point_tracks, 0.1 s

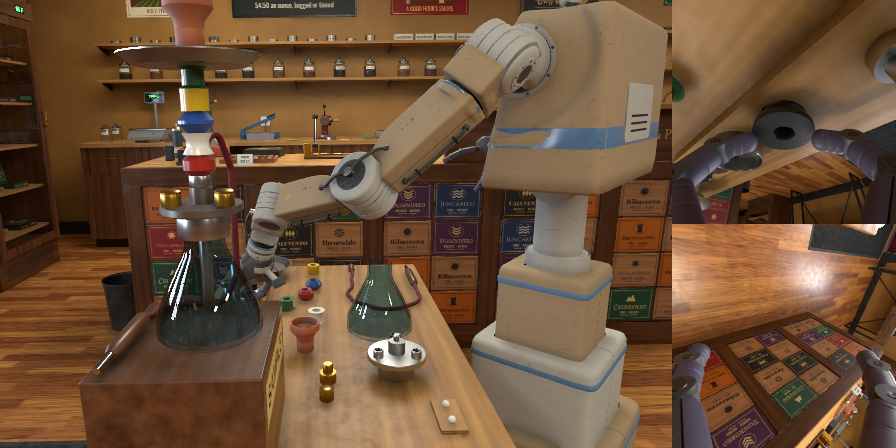R 412 -163 1618, -67 66 34, -74 -62 -26, 126, tips 0 -74 146, 0 74 147. L -207 183 1119, -31 83 46, -64 18 -75, 43, tips 0 30 131, 0 -29 131. Base. Camera 462, -1 -97 -22
0: (490.0, 146.7, 1.577)
1: (476.3, 187.2, 1.637)
2: (446.0, 158.3, 1.599)
3: (0.000, -0.074, 0.146)
4: (0.000, 0.074, 0.147)
10: (255.9, 262.0, 1.063)
11: (232.0, 308.4, 1.095)
12: (253.7, 300.1, 1.142)
13: (0.000, 0.030, 0.131)
14: (0.000, -0.029, 0.131)
base: (0.000, 0.000, 0.000)

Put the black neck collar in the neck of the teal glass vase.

0: (490.0, 146.8, 1.577)
1: (476.3, 187.2, 1.637)
2: (446.1, 158.3, 1.599)
10: (260.5, 248.3, 1.053)
11: (240.7, 293.4, 1.098)
12: (259.1, 288.4, 1.129)
13: (0.000, 0.023, 0.129)
14: (0.000, -0.018, 0.128)
base: (0.000, 0.000, -0.001)
